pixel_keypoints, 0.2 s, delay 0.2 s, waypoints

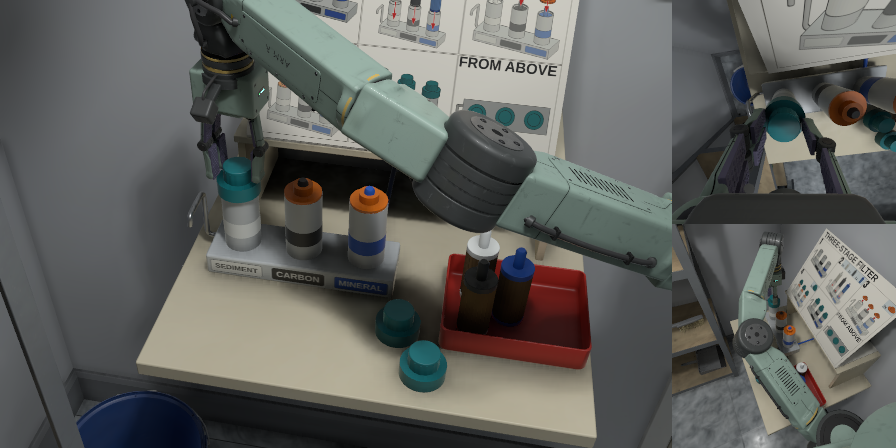R -133 -80 1047, -1 76 65, 94 22 -24, 47. Base. Camera 791, 1 -76 -65

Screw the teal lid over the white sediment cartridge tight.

R394294501390411492410409510 B500500500
